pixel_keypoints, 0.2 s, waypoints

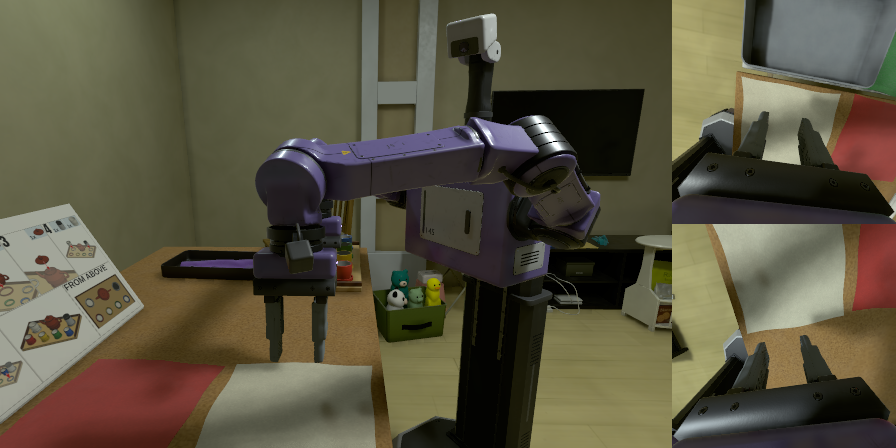R -38 110 659, 1 99 12, -100 0 5, 45. L -47 154 466, 0 99 10, -100 0 5, 42. Base. Camera 410, -1 -98 -22

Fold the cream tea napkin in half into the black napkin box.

R470526494490626500453625499 L451591496428731502478732503 B500500500
